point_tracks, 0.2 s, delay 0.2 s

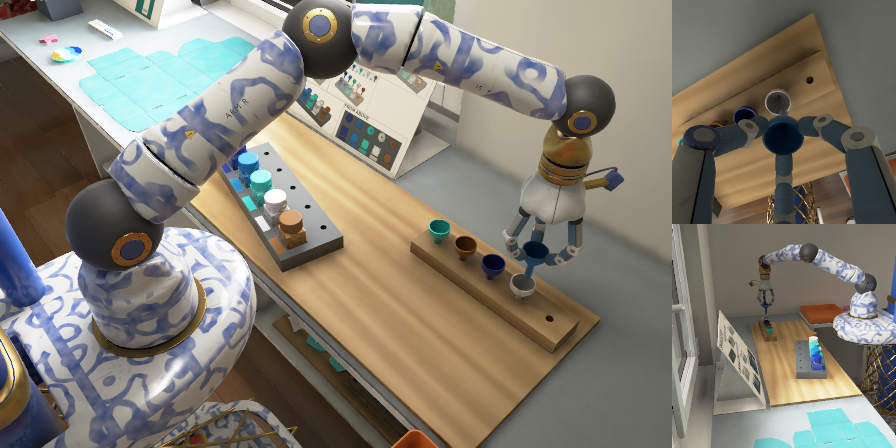R 305 38 857, 3 72 70, -27 68 -68, 33, tips 0 -25 146, 20 11 146, -22 13 146. Base. Camera 798, -2 -72 -69
0: (554.7, 188.0, 0.773)
1: (536.5, 236.0, 0.875)
2: (535.5, 260.6, 0.839)
3: (0.000, -0.025, 0.146)
4: (0.020, 0.011, 0.146)
5: (-0.022, 0.013, 0.146)
base: (0.000, 0.000, 0.000)

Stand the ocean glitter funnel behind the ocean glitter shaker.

0: (489.2, 160.9, 0.822)
1: (471.2, 213.0, 0.918)
2: (483.0, 228.1, 0.892)
3: (0.000, -0.009, 0.139)
4: (0.001, 0.000, 0.136)
5: (-0.002, 0.001, 0.136)
